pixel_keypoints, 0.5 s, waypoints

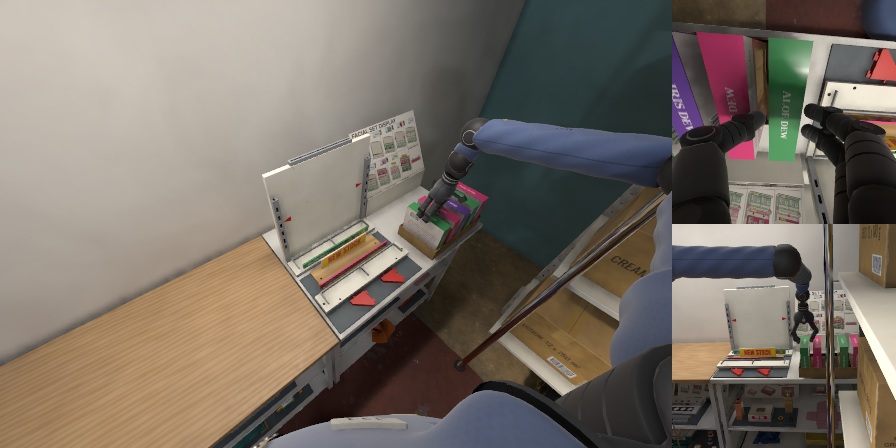R 384 -45 1020, -9 61 79, -79 44 -43, 49, tips 0 -36 176, 15 35 178, -15 35 178. Base. Camera 1747, 0 -69 -72

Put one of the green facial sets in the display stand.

R604455509598480511585492506t500500501i500500500m500500500 B500500500
